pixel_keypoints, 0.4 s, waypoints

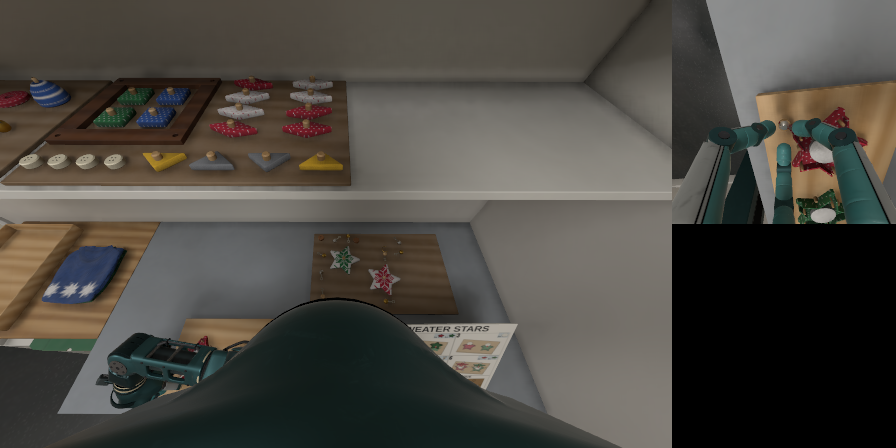R -484 460 648, -1 56 83, 58 -67 46, 24, tips 0 -20 152, 18 10 153, -18 10 152. Base. Camera 855, 0 -56 -83

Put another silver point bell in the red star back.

R297737472322748475336724476t500500500i500500500m500500500 B500500500
